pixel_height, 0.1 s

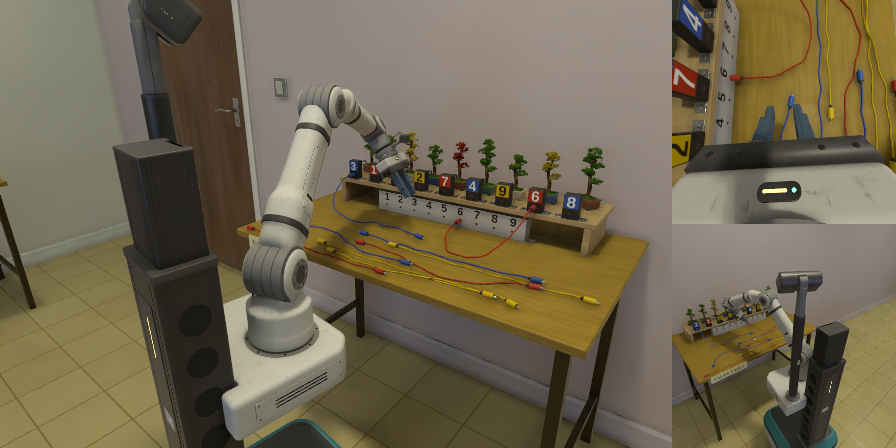R 207 428 1355, 46 82 -34, -59 0 -81, 26. Base. Camera 568, -1 36 93, 100 4 0

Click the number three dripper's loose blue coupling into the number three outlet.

R413204105500519500500 B500500500
